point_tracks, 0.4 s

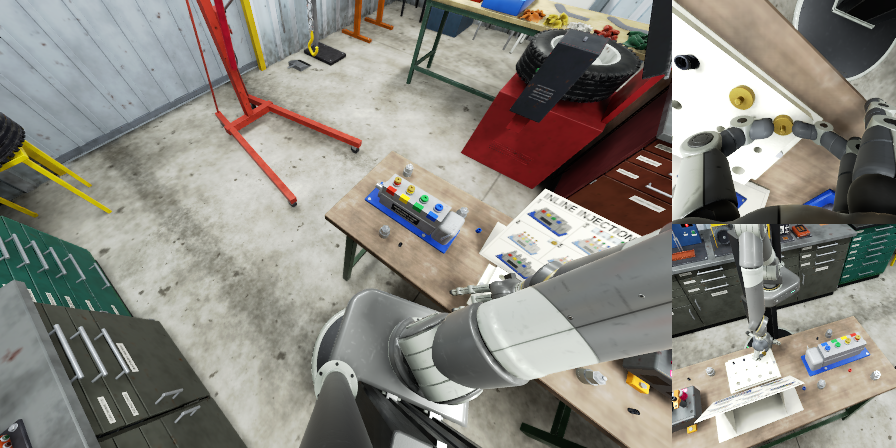R 513 273 757, 1 49 87, -100 -8 6, 21, tips 0 -24 156, 30 110 169, 0 20 158, -30 108 170. Base. Camera 819, 0 -49 -87
0: (510.9, 296.7, 0.652)
1: (493.3, 304.3, 0.755)
2: (480.7, 303.1, 0.758)
3: (0.000, -0.024, 0.156)
4: (0.030, 0.110, 0.169)
5: (0.000, 0.020, 0.158)
6: (-0.030, 0.108, 0.170)
base: (0.000, 0.000, 0.000)

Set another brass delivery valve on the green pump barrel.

0: (511.5, 296.5, 0.650)
1: (491.3, 304.0, 0.754)
2: (483.5, 303.2, 0.755)
3: (0.000, -0.018, 0.156)
4: (0.030, 0.100, 0.174)
5: (0.000, 0.012, 0.156)
6: (-0.030, 0.098, 0.175)
